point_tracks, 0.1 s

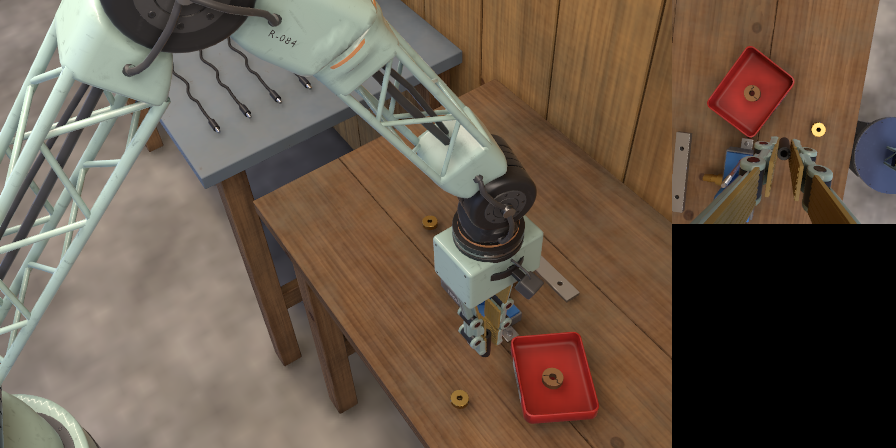R 224 165 1181, 13 64 76, -85 47 -25, 17. Camera 1140, -12 -64 -76
0: (485.3, 287.2, 1.090)
1: (493.6, 326.9, 1.186)
2: (474.1, 339.1, 1.177)

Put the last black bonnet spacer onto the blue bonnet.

0: (493.6, 253.2, 1.080)
1: (498.8, 297.4, 1.175)
2: (483.2, 306.9, 1.168)
